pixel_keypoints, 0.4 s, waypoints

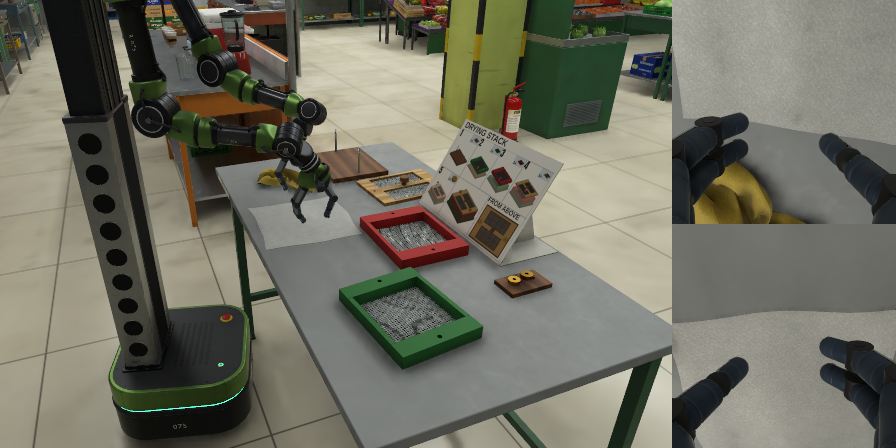R -61 -27 1500, -2 89 45, -94 14 -31, 56, tips 0 -37 146, 12 36 146, -12 36 146. L -126 -129 1697, 5 88 47, -94 20 -28, 55, tips 0 37 146, 12 -36 146, -12 -36 146. Base. Camera 746, -1 -89 -46

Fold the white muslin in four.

R476454517489509517461514517t500500500i500500500m500500500 L458412517450466518470460515t500501500i500500500m500500500 B500500500
